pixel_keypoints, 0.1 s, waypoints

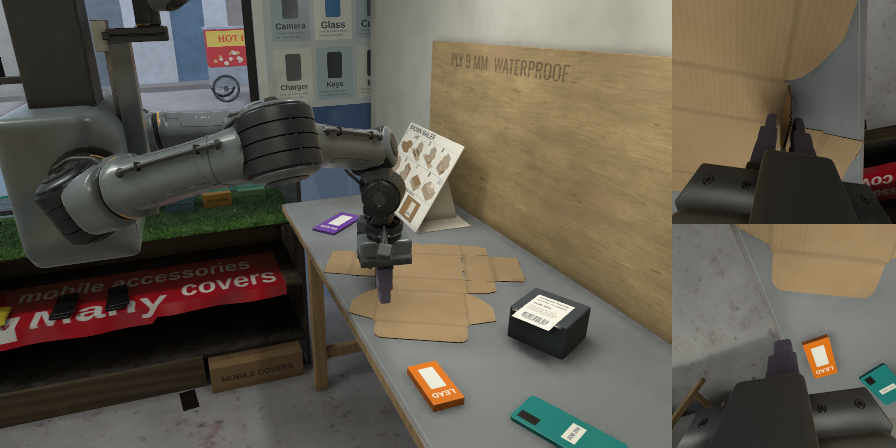R 93 137 990, 4 93 38, 99 -8 9, 0. L 105 99 1305, 3 93 37, -99 -3 16, 20. Base. Camera 637, -3 -93 -37

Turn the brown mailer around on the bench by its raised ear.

R548519500542604500552603500 L541485533532555503548556503 B500500500
